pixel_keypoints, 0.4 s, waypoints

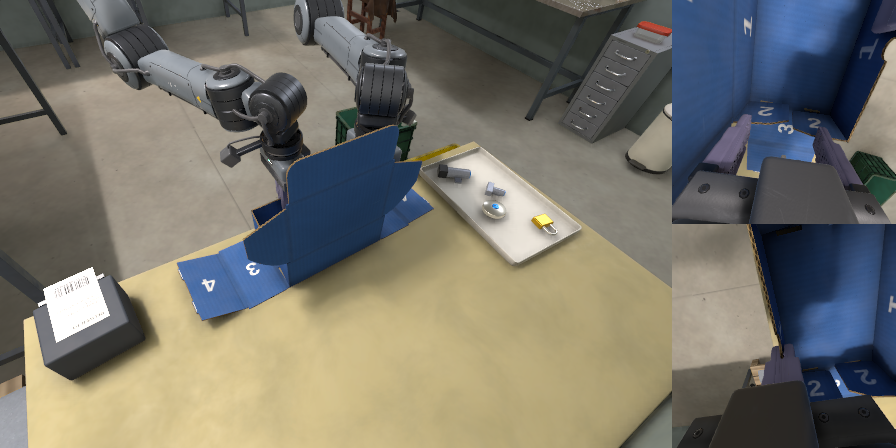R -95 -46 680, -4 65 76, 54 66 -53, 3. L 59 -61 674, -4 66 75, -55 -64 54, 77. Base. Camera 555, 4 -65 -76

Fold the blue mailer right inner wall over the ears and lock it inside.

R431364462439441466446459441 L535383522512433522542481523 B500500500
